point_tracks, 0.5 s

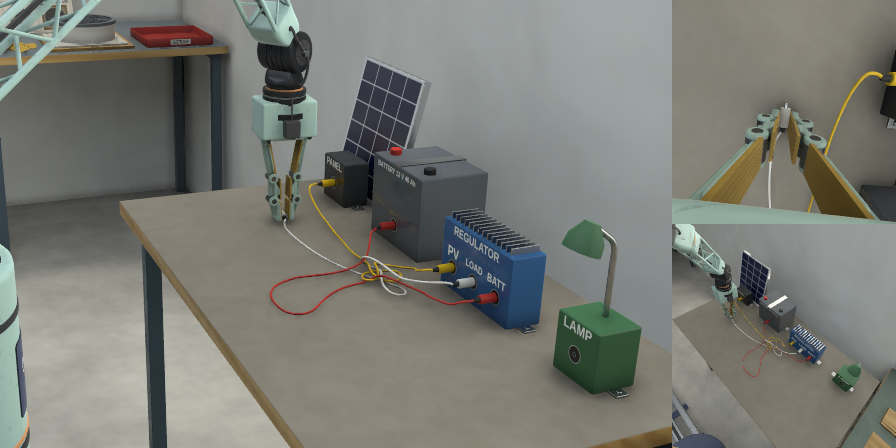R -113 -34 2155, -3 94 35, 93 -10 34, 14. Camera 1552, 3 -94 -35
0: (282.8, 153.1, 2.113)
1: (274.5, 207.9, 2.149)
2: (289.9, 206.4, 2.161)

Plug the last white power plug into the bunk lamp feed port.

0: (288.8, 138.9, 2.072)
1: (284.4, 194.6, 2.112)
2: (293.6, 193.8, 2.117)
